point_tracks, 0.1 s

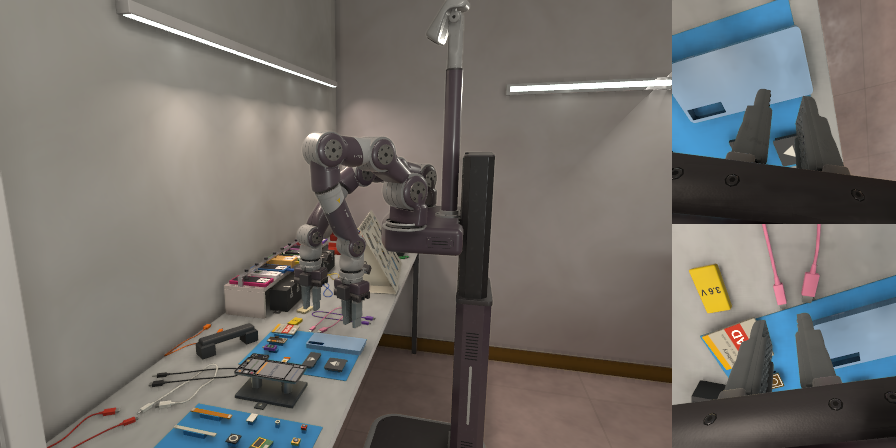R -77 255 1360, 1 98 20, 91 8 -41, 24. L 46 276 1232, 2 98 19, 73 12 -68, 25. Base. Camera 1408, -1 -98 -20
0: (309.7, 267.6, 1.336)
1: (304.4, 303.0, 1.369)
2: (316.8, 305.2, 1.351)
10: (350.5, 279.8, 1.209)
11: (357.0, 322.1, 1.217)
12: (345.2, 317.9, 1.247)
base: (0.000, 0.000, 0.000)

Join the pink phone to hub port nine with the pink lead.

0: (310.1, 271.4, 1.344)
1: (304.8, 306.6, 1.377)
2: (317.3, 308.8, 1.359)
10: (350.6, 279.9, 1.208)
11: (357.1, 322.3, 1.216)
12: (345.3, 318.0, 1.247)
